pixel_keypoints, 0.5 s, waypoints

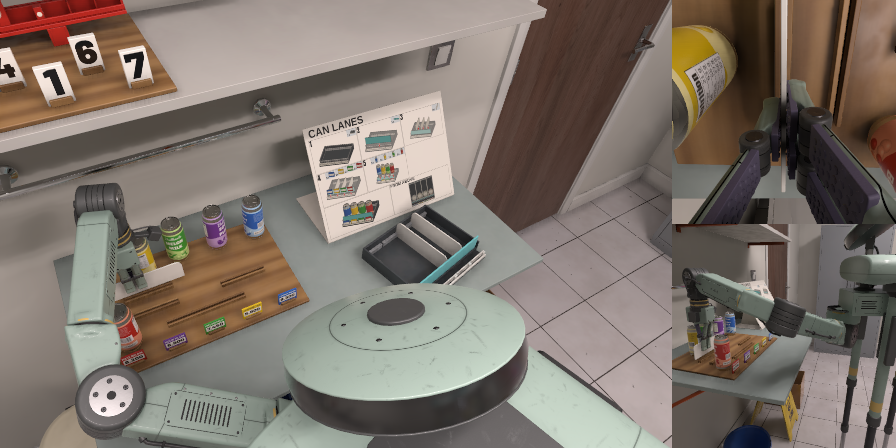R -446 129 1070, -5 69 72, 49 65 -58, 2. Base. Camera 948, 4 -69 -72

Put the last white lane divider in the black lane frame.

R354504493361557490365562497
